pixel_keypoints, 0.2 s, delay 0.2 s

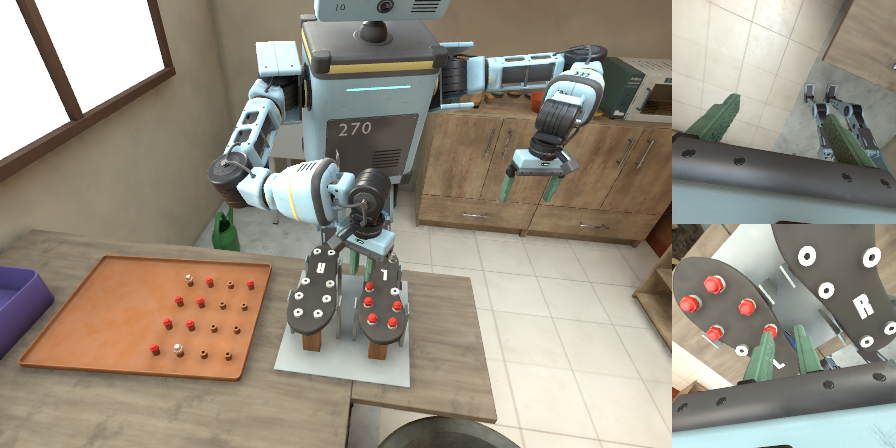R 56 105 810, -3 79 62, -84 -35 40, 25. L 483 -70 937, -1 78 62, -100 -1 -1, 100. Base. Camera 768, 1 -78 -62

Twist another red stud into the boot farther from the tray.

R503496517510562522491555510 L704394500 B500500500
